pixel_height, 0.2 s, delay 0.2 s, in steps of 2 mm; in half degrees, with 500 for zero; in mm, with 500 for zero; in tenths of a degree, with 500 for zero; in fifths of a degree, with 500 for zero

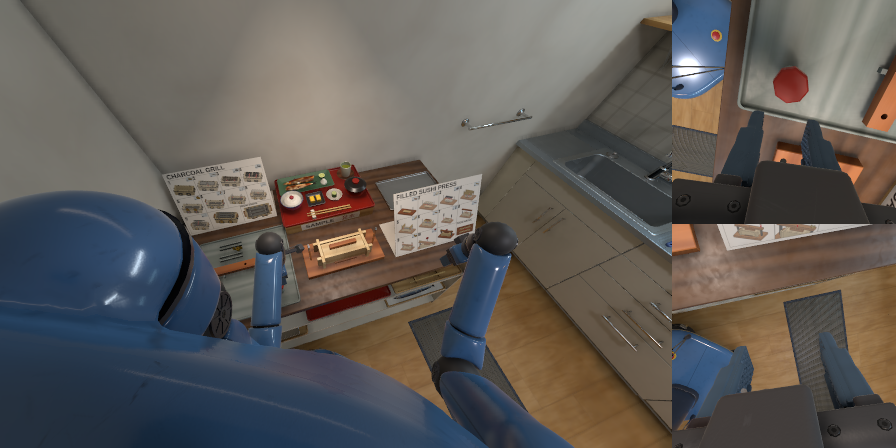R 376 633 329, 10 95 28, 95 -18 26, 64. L -203 784 329, -5 100 -2, -36 1 93, 38. Base. Head 24 54. Camera 1742, 0 81 59, 100 0 0

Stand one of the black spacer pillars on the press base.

R454257554500500500500 L247283477498497504501 B500500500
